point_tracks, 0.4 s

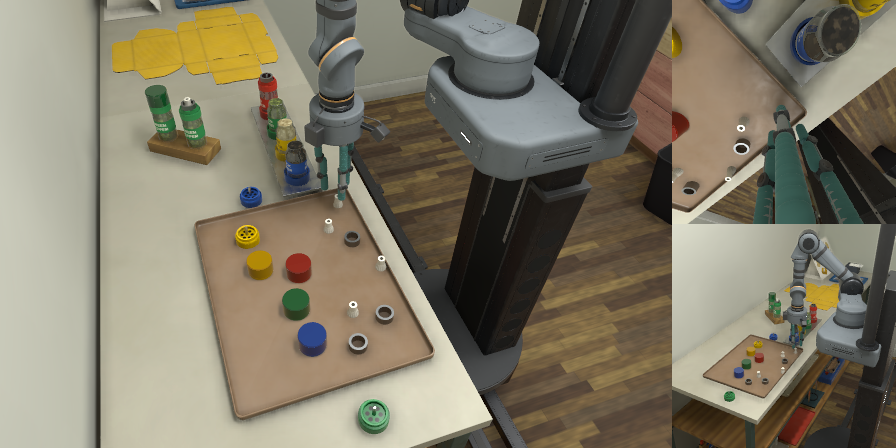R 3 -81 1067, 1 69 72, -31 -68 66, 39. Base. Camera 766, 0 -70 -71
0: (336.0, 137.4, 0.981)
1: (340.9, 193.3, 1.048)
2: (332.0, 175.6, 1.087)
base: (0.000, 0.000, 0.000)

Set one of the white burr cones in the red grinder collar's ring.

0: (336.1, 139.9, 0.987)
1: (340.8, 195.5, 1.053)
2: (331.9, 177.9, 1.092)
